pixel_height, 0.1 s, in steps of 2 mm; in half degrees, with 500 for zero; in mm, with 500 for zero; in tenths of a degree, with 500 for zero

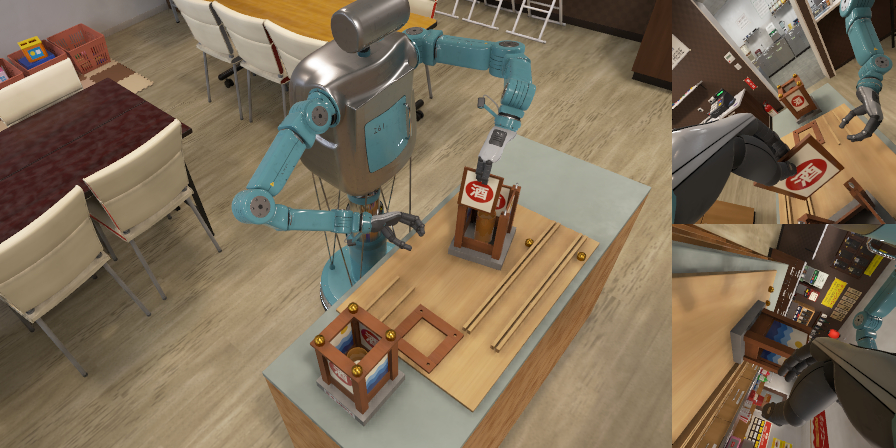R 121 1139 993, 74 34 -59, 66 -15 74, 46, tips 15 16 125, 21 77 125, 4 77 126. L 304 930 1018, -8 100 1, 48 3 88, 0, tips 15 -41 124, 20 -55 125, 4 -56 125. Base. Camera 2101, -7 73 68, 100 10 0

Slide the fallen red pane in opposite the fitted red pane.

R412243480513513502501t500500500i500500501m500500500 L488171585498500495500t500484493i500512495m500506497 B500500500
